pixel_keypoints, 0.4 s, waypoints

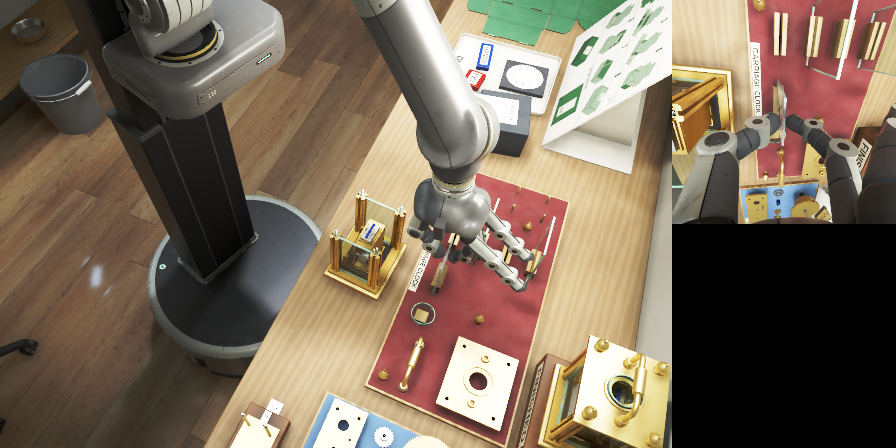R 189 46 895, 12 60 79, 90 27 -34, 5, tips 0 -16 176, 30 122 159, 0 12 178, -30 125 157. Base. Camera 885, -1 -56 -83

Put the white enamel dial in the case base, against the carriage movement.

R613474500604537499616541501t500505499i500502498m500492498r500499500 B500500500
